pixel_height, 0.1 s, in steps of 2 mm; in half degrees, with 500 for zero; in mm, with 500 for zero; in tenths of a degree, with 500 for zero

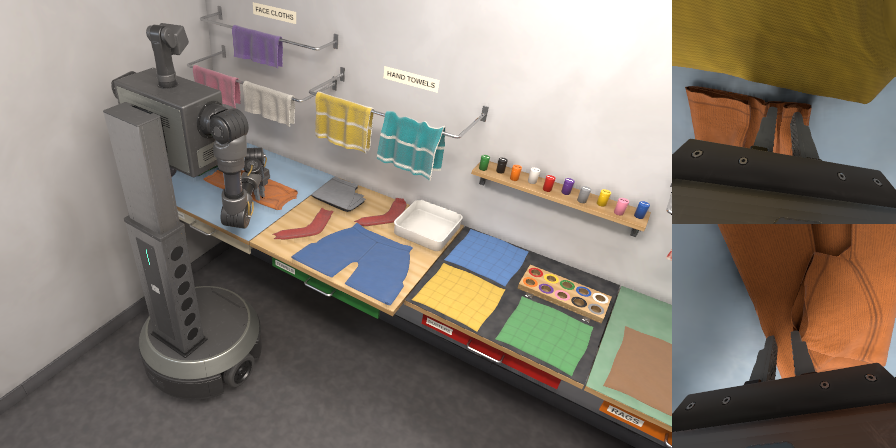R -298 1304 1948, 5 100 7, 57 -8 82, 20. L -504 1310 2193, 0 100 0, 57 0 82, 20. Base. Camera 2112, 2 60 80, 100 -3 0

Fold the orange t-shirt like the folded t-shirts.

R258195406504500497500 L221167403501500500500 B500500500
